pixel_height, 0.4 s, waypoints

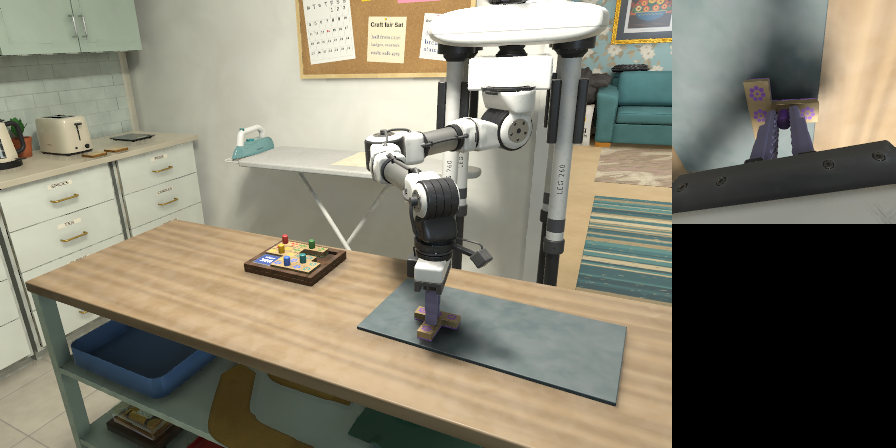R 155 471 781, 0 100 1, -35 1 -94, 15. Base. Camera 518, -2 34 94, 100 5 0

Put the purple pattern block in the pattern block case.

R422285094500511500485 B500500500
